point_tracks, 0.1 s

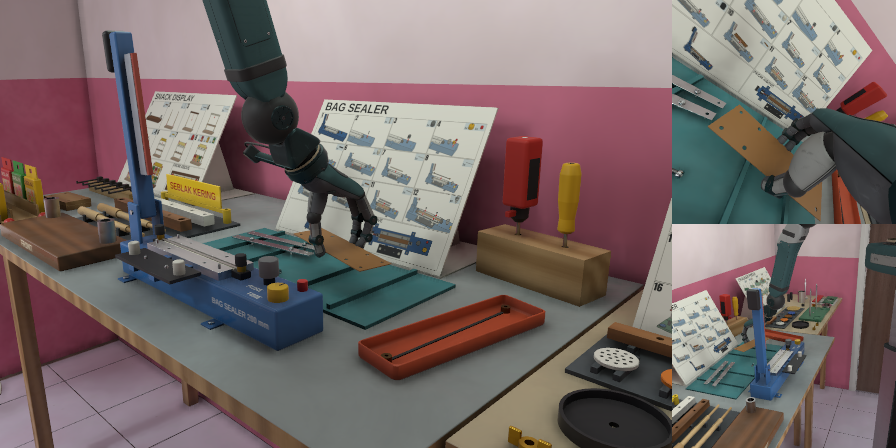R 5 31 908, 3 96 28, 85 -17 51, 51, tips 15 13 124, 24 79 125, 6 79 126. Base. Camera 1138, -1 -96 -26
0: (336.5, 166.8, 0.874)
1: (318.7, 247.2, 0.890)
2: (357.4, 238.5, 0.926)
3: (0.015, 0.013, 0.124)
4: (0.024, 0.079, 0.125)
5: (0.006, 0.079, 0.126)
base: (0.000, 0.000, 0.000)

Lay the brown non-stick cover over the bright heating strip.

0: (309.2, 159.0, 0.870)
1: (296.3, 239.2, 0.889)
2: (327.1, 232.3, 0.919)
3: (0.015, 0.025, 0.123)
4: (0.023, 0.074, 0.125)
5: (0.006, 0.073, 0.124)
